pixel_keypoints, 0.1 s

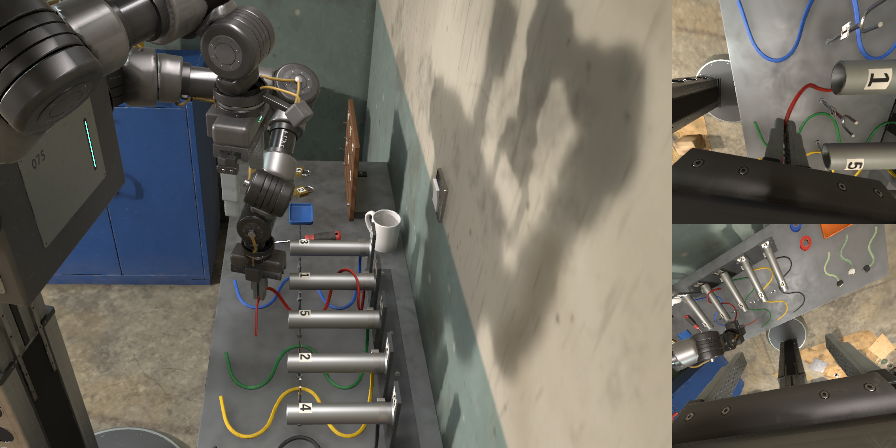R -129 -58 890, -5 78 62, -17 61 -78, 110. L -171 155 1395, -5 78 63, 98 17 -13, 4. Camera 1133, 5 -78 -62

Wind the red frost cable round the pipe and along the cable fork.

R404325499420402499395478499 L431524471435587474428585472
